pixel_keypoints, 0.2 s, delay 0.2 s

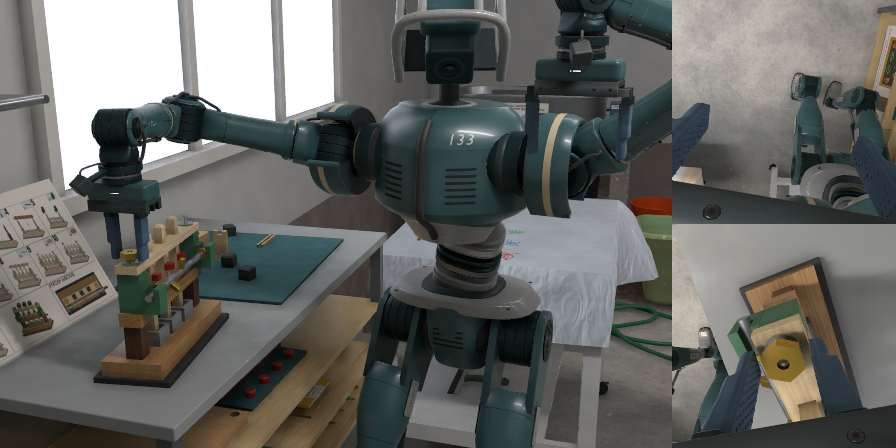R -344 47 1331, 3 96 27, -95 -6 31, 39. L 332 -106 1105, 2 96 26, -87 -11 49, 110. Base. Camera 613, -2 -97 -26

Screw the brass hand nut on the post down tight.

R288436500311535519277545481 L742254500 B500500500
